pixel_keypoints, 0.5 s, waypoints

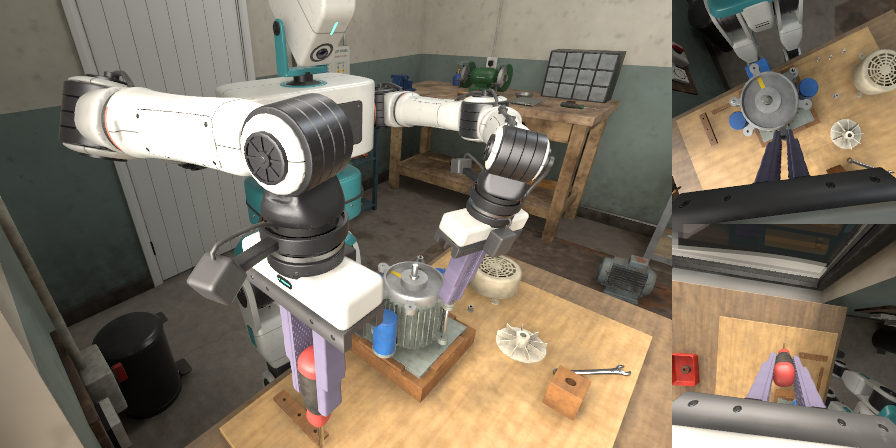R -20 170 388, 2 87 49, -70 -33 63, 28. L 193 115 625, -13 78 61, 88 -20 43, 10. Base. Camera 597, -2 -87 -49

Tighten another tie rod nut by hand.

R473608498487751522474734476 L639519500621606482607595518 B500500500
